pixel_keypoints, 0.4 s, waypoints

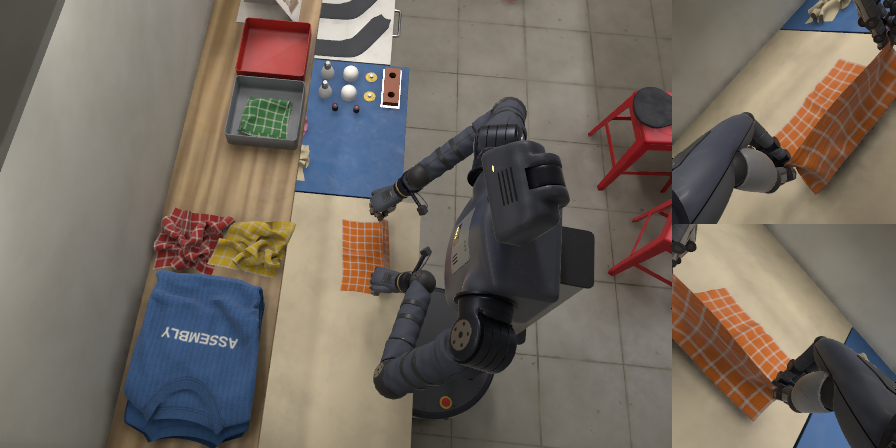R 149 -25 1861, -3 43 90, -97 22 -14, 0, tips 15 43 125, 21 52 126, 5 48 126, -12 47 121, -28 49 110. L 145 185 1772, -3 36 93, 93 35 -11, 0, tips 13 -37 126, 19 -50 125, 5 -47 125, -13 -47 122, -27 -49 109. Base. Camera 1784, 1 -39 -92

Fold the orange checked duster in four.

R539463504542487503536489504t503524490i498485494m500492496r500500500l500501500 L539570505542588504536586505t504473489i500515494m500505498r500499500l500500500 B500500500
